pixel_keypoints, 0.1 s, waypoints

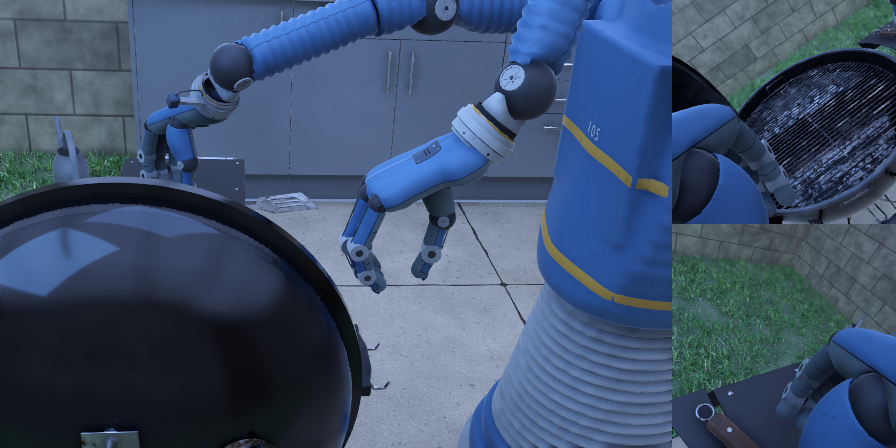R -330 -69 1594, -13 92 38, -66 -36 66, 75, tips 26 24 198, 37 125 200, 7 126 200, -22 127 194. L 91 59 1185, -5 89 44, 99 0 11, 43, tips 26 -40 198, 37 -110 200, 7 -110 199, -22 -110 194. Camera 1469, 5 -90 -44

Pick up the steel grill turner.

R338367503346465505323442502t499500500i500500500m500500500r500499500 L566457504582567504537567503t500500500i501500500m500500500r500500500
